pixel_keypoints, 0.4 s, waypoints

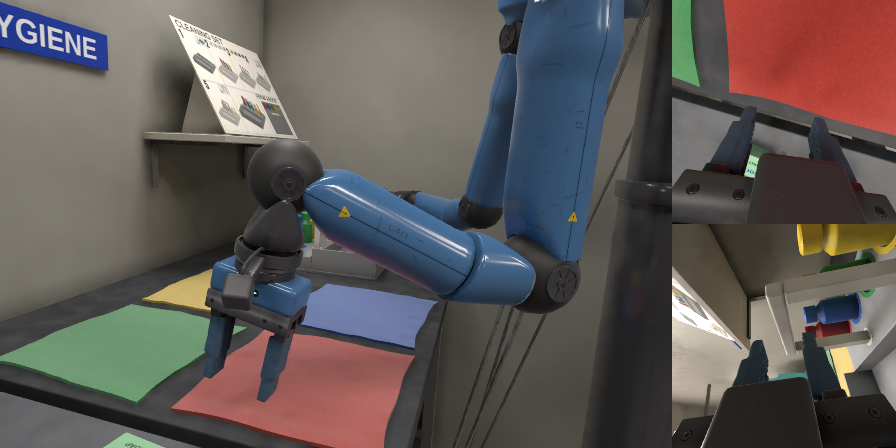R 20 -61 1287, -97 0 -25, -4 99 17, 38. L -104 165 495, -24 95 22, 92 29 -25, 56. Base. Camera 312, 4 -99 -17

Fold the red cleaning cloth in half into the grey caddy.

R550468503512452503511482503 L428572500 B500500500
